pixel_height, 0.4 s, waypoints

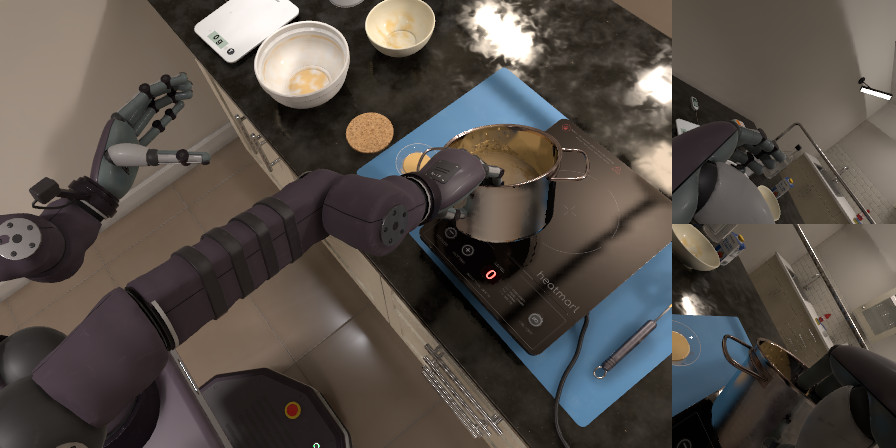R 93 689 326, 38 92 -2, 51 -19 84, 1, tips 15 30 140, 20 46 140, 2 44 137, -12 47 135, -28 63 119. L -273 531 401, 94 4 34, 34 2 -94, 114, tips 15 24 137, 21 -109 141, 4 -109 141, -13 -110 136, -28 -111 118. Camera 895, -13 91 40, 99 14 0

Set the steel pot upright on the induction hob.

R491202186528526497499t499529490i499492496m503491494r502490494l500498500 L189118365500500500500
